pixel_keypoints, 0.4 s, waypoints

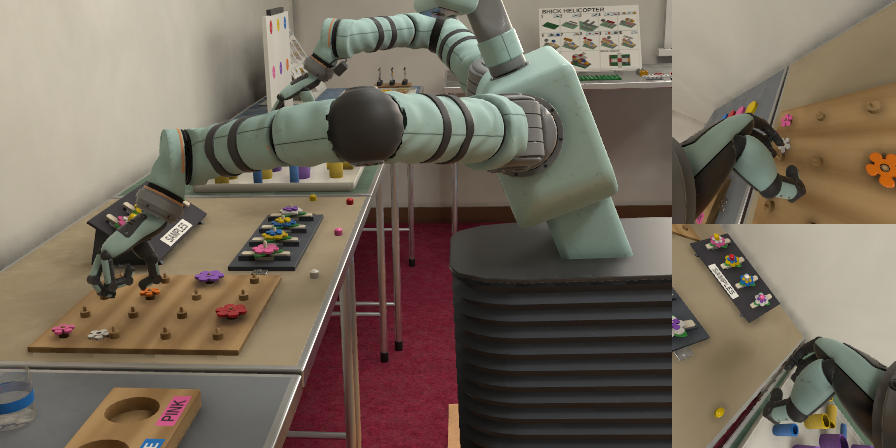R -83 -196 1789, 4 96 28, -100 5 -2, 17, tips 14 18 90, 14 60 91, 6 36 62. L -281 96 1181, 5 96 28, 80 -21 56, 20, tips 14 -17 90, 14 -62 92, 5 -36 62. Base. Camera 453, -4 -96 -28

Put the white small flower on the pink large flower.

R455268500467356500452357500i500500500m500500499 L256502464278628465255640462t500500500i500500500m500499500 B500501500
